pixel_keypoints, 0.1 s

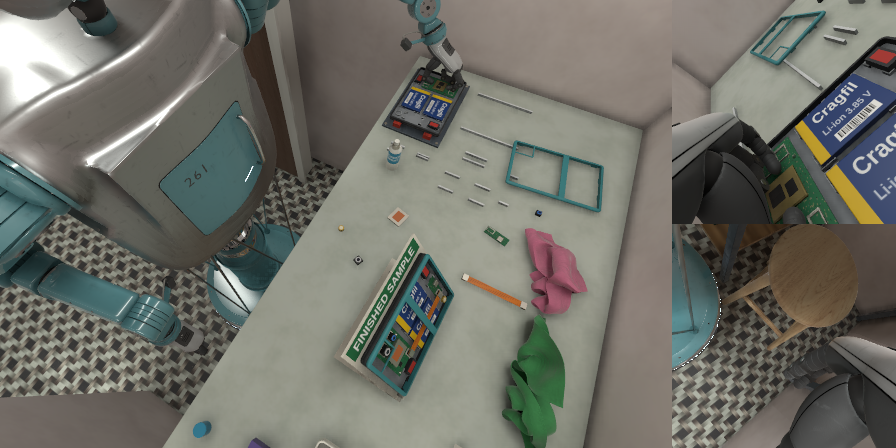R -390 278 797, -61 28 74, 73 57 38, 96, tips 15 -12 123, 21 106 124, 4 106 125. L 304 -402 948, 1 43 90, -88 -43 22, 23, tips 16 -20 106, 17 -72 107, 6 -44 70. Base. Camera 1544, -2 -44 -90

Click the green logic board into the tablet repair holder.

R356664500 L615237494594289495610299493t500500500i500498501m500500500 B500500500
